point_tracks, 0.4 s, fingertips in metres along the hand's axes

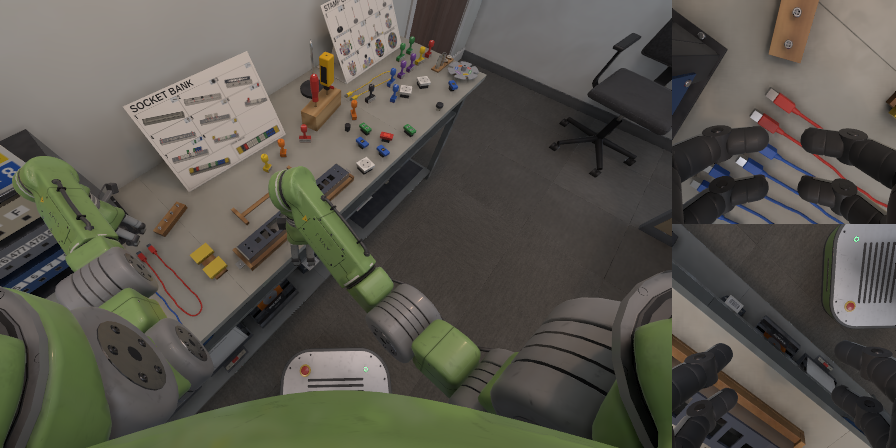R -82 57 756, 0 49 87, 2 87 -49, 71, tips 18 -44 147, 18 44 146, -18 44 146, -18 -44 146. L -568 38 772, 0 49 87, 99 11 -6, 19, tips 18 18 130, 18 -18 131, -18 -18 131, -18 18 131. Base. Camera 802, 0 -49 -87
0: (299.9, 222.3, 0.651)
1: (305.0, 229.2, 0.778)
2: (304.1, 260.2, 0.734)
3 thumb: (0.018, -0.044, 0.147)
4 index: (0.018, 0.044, 0.146)
5 middle: (-0.018, 0.044, 0.146)
6 ring: (-0.018, -0.044, 0.146)
10: (95.7, 214.1, 0.667)
11: (134.9, 237.6, 0.770)
12: (121.5, 236.0, 0.773)
13 thumb: (0.018, 0.018, 0.130)
14 index: (0.018, -0.018, 0.131)
15 middle: (-0.018, -0.018, 0.131)
16 ring: (-0.018, 0.018, 0.131)
base: (0.000, 0.000, 0.000)

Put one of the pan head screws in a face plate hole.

0: (299.9, 222.3, 0.651)
1: (305.0, 229.1, 0.778)
2: (304.0, 260.2, 0.734)
10: (95.8, 214.2, 0.667)
11: (135.0, 237.7, 0.770)
12: (121.4, 236.1, 0.773)
13 thumb: (0.018, 0.017, 0.130)
14 index: (0.018, -0.018, 0.130)
15 middle: (-0.018, -0.018, 0.130)
16 ring: (-0.018, 0.018, 0.130)
base: (-0.042, 0.079, -0.164)
